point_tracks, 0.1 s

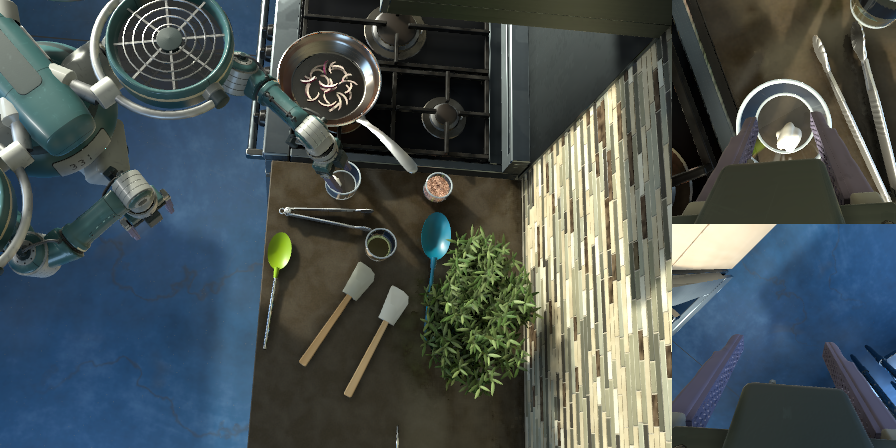R -398 -5 1576, -8 26 96, -74 63 -23, 80. L 16 -110 1752, 29 38 88, -32 90 -28, 52. Camera 1703, 8 -26 -96
0: (142.0, 205.0, 1.461)
1: (170.3, 206.5, 1.588)
2: (133.4, 235.4, 1.565)
10: (326.4, 154.7, 1.647)
11: (336.7, 190.8, 1.742)
12: (346.4, 164.2, 1.762)

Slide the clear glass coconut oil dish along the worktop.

0: (141.8, 204.9, 1.461)
1: (170.1, 206.5, 1.588)
2: (133.1, 235.3, 1.565)
10: (315.5, 153.6, 1.648)
11: (325.9, 190.0, 1.743)
12: (335.9, 162.8, 1.764)
